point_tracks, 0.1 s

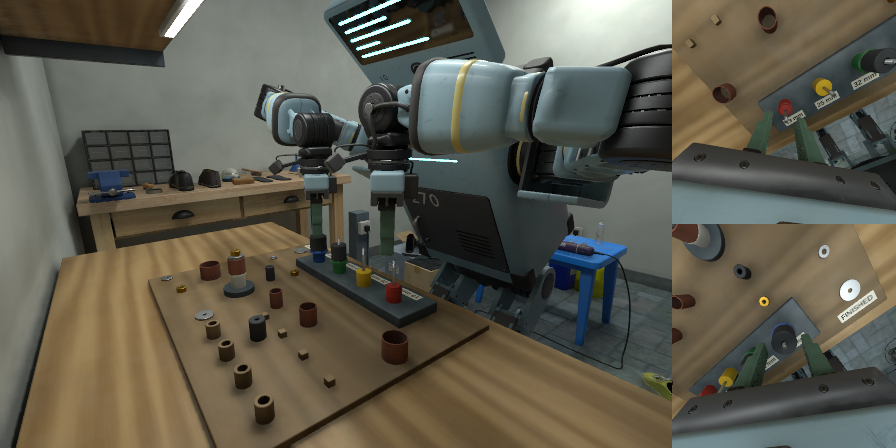R -43 7 758, 1 97 26, -12 -26 96, 48. L 84 32 558, 2 97 26, 18 -26 95, 31. Base. Camera 308, -3 -97 -25
0: (314.0, 172.1, 0.727)
1: (316.6, 230.6, 0.726)
2: (314.6, 222.4, 0.791)
10: (387.7, 168.5, 0.527)
11: (387.0, 237.8, 0.582)
12: (385.7, 247.6, 0.533)
base: (0.000, 0.000, 0.000)

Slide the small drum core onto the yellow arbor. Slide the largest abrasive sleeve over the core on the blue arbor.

0: (305.7, 160.5, 0.718)
1: (308.5, 220.2, 0.713)
2: (306.9, 211.9, 0.786)
10: (363.6, 170.0, 0.514)
11: (365.6, 240.1, 0.573)
12: (361.9, 251.9, 0.517)
